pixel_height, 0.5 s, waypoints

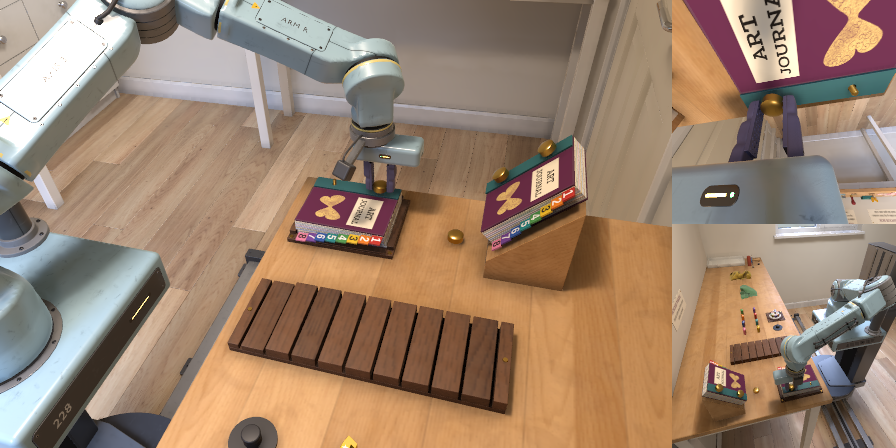R 30 553 726, 1 100 1, -96 0 30, 23. Base. Camera 611, -4 66 75, 100 6 0

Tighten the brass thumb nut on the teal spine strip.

R375179056500581502477 B500500500
